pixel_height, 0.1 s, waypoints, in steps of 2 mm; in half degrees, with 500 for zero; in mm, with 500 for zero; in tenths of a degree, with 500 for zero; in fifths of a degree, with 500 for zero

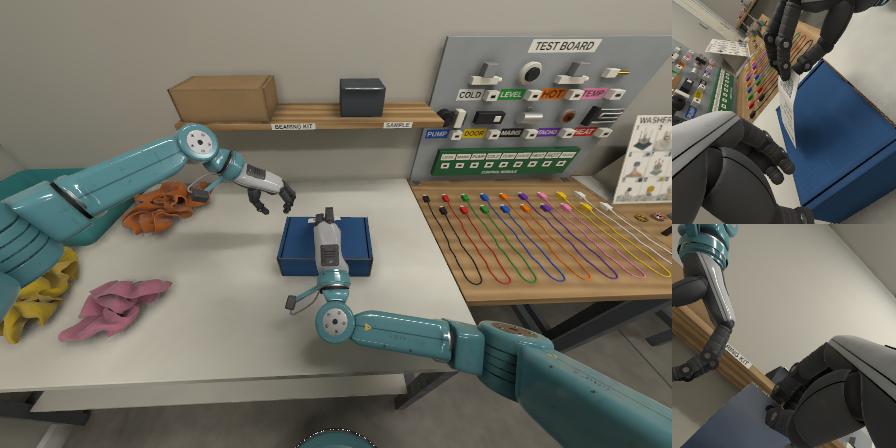R -26 358 379, -4 30 95, 0 -95 30, 0, tips 16 44 122, 22 53 124, 5 55 124. L -156 375 443, 2 98 18, -99 5 -15, 35, tips 15 -22 124, 21 -72 125, 4 -72 125. Base. Head 0 44. Camera 1327, 0 70 72, 100 0 0

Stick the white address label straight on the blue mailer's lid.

R324221483500500500500t502518492i498487494m500494497 L274208476500499500500t500500500i500500500m500501500 B500500500 E504499
